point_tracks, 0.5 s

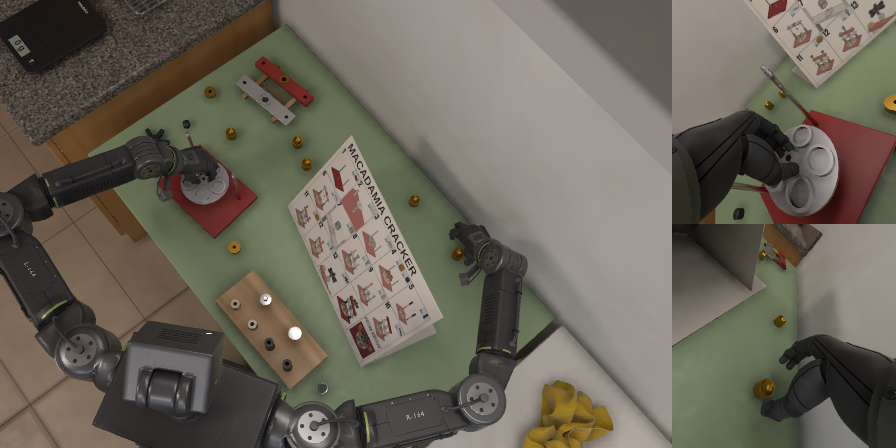R 290 58 1577, -4 33 94, -35 -89 30, 54, tips 13 6 105, 20 73 106, 5 73 105, -8 34 56, -18 33 50. L -305 -105 1576, -3 33 94, -90 40 -16, 14, tips 13 -25 104, 19 -51 105, 5 -51 105, -9 -36 47, -18 -35 42. Base. Camera 1550, 4 -33 -94
0: (472.3, 231.5, 1.464)
1: (466.9, 262.5, 1.566)
2: (453.9, 233.6, 1.588)
3: (0.013, 0.006, 0.105)
4: (0.020, 0.073, 0.106)
5: (0.005, 0.073, 0.105)
6: (-0.008, 0.034, 0.056)
7: (-0.018, 0.033, 0.050)
10: (193.9, 155.3, 1.463)
11: (196.0, 180.2, 1.574)
12: (209.5, 174.5, 1.579)
13: (0.013, -0.025, 0.104)
14: (0.019, -0.051, 0.105)
15: (0.005, -0.051, 0.105)
16: (-0.009, -0.036, 0.047)
17: (-0.018, -0.035, 0.042)
base: (0.000, 0.000, 0.000)

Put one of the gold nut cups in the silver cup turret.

0: (472.2, 231.5, 1.464)
1: (466.9, 262.5, 1.566)
2: (453.8, 233.6, 1.588)
3: (0.013, 0.005, 0.105)
10: (194.4, 157.2, 1.473)
11: (199.2, 180.9, 1.585)
12: (207.4, 177.4, 1.588)
13: (0.015, -0.047, 0.096)
14: (0.017, -0.039, 0.101)
15: (0.004, -0.041, 0.100)
16: (-0.009, -0.035, 0.047)
